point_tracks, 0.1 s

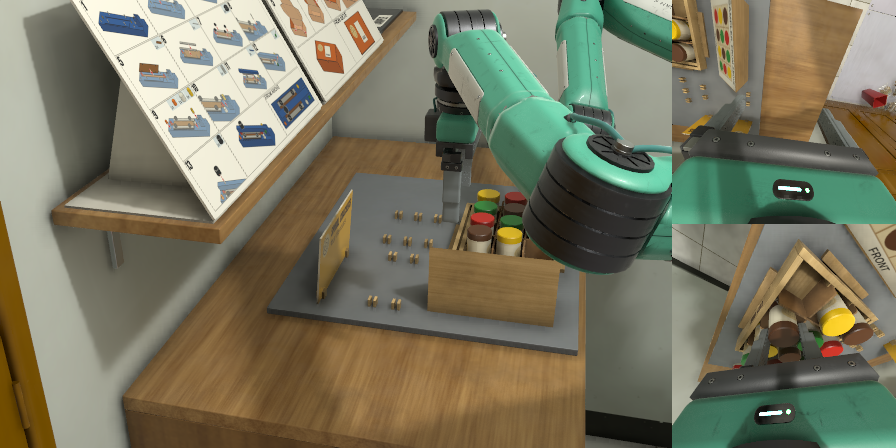R 368 -4 1422, -15 71 69, -87 23 -43, 42. L 163 -40 1075, 2 90 44, -27 43 -86, 110. Base. Camera 723, -2 -90 -44
0: (565.1, 169.7, 1.340)
1: (554.7, 216.7, 1.436)
2: (528.3, 224.7, 1.409)
10: (460.7, 107.6, 1.022)
11: (449.3, 213.5, 1.019)
12: (462.8, 175.1, 1.131)
base: (0.000, 0.000, 0.000)

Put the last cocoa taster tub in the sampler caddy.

0: (564.6, 174.5, 1.344)
1: (553.6, 221.3, 1.439)
2: (528.5, 229.0, 1.413)
10: (460.9, 107.4, 1.022)
11: (449.5, 213.3, 1.018)
12: (463.0, 174.9, 1.130)
